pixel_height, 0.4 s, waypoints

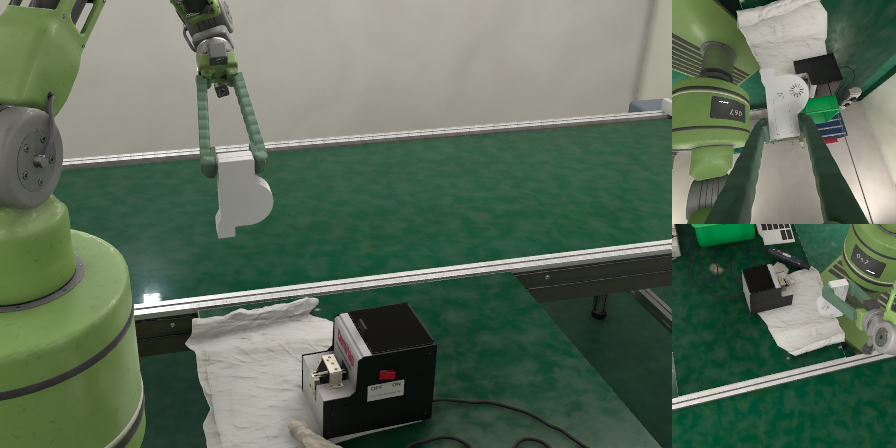R -163 567 1315, 21 55 -81, 97 -2 24, 59. Camera 914, 1 46 89, 100 -1 0

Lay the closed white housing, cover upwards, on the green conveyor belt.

R230173312523484492493
